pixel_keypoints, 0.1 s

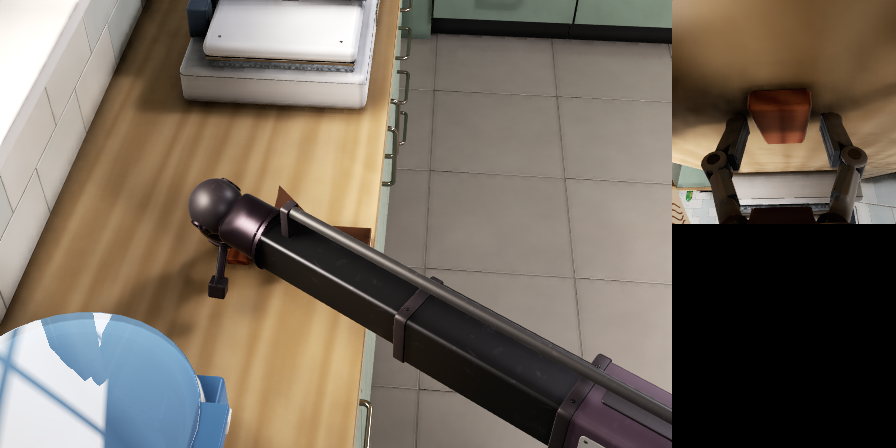R -145 30 1457, 7 27 96, -99 -6 9, 50. Camera 1057, -2 -71 -70

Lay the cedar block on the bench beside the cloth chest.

R390492497
